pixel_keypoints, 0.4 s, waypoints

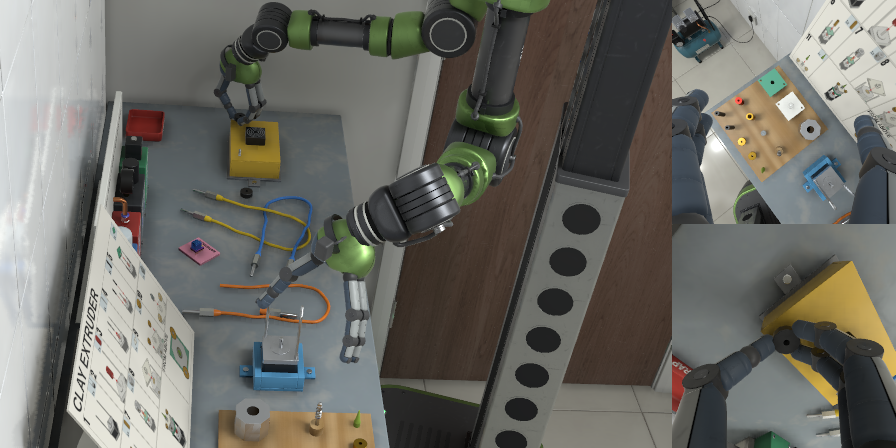R -202 -227 2272, -8 80 60, 88 34 -34, 12, tips 0 -15 143, 12 16 146, -12 13 145. L -38 136 1469, -43 89 12, -79 -44 43, 126, tips 0 75 145, 12 -74 147, -12 -74 147. Base. Camera 1281, 12 -79 -60

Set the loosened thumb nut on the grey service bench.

R396249491391324491398329492t500532482i500471485m500476487 L509530500 B500500500
